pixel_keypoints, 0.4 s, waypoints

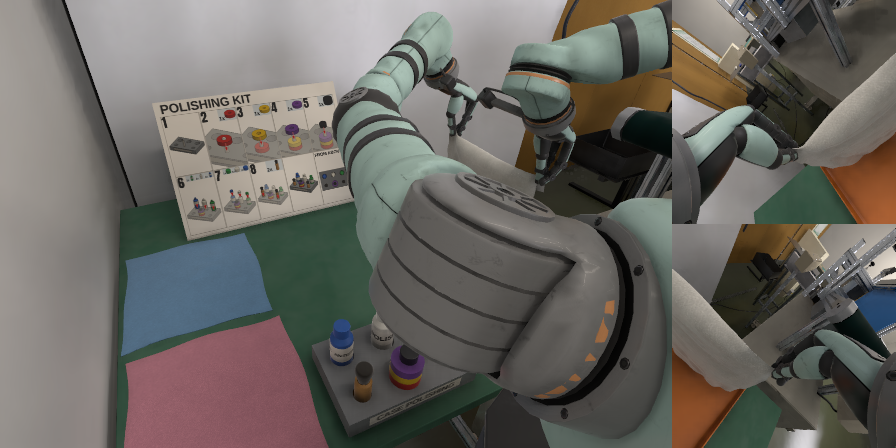R 340 -78 642, -1 82 58, 90 -25 37, 0, tips 13 39 105, 18 45 106, 4 33 103. L 252 -194 805, 0 81 58, -91 24 -33, 0, tips 11 -31 104, 18 -40 105, 5 -41 105. Base. Camera 532, 0 -82 -58

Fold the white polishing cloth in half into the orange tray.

R714342507686448507695444507t502524490i498483493m501498499 L620287506605376506613374505t503479492i497514493m499506497 B500500500
